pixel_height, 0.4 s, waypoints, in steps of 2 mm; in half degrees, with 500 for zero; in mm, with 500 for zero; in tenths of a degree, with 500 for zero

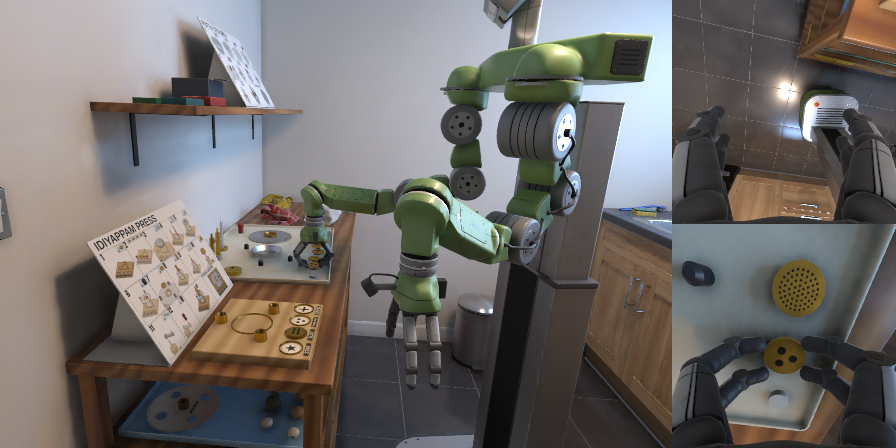R -60 515 1333, 0 100 0, 98 0 19, 34, tips 19 -25 131, 18 25 130, -18 25 131, -18 -25 131. L 140 391 623, 0 100 0, -9 0 100, 126, tips 18 74 147, 18 -74 147, -18 -74 147, -18 74 147. Base. Camera 1378, 1 26 97, 100 -4 0

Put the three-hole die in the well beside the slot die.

R312265432500500499480t500501498i500492498m500492498r500508498 L409352494 B500500500
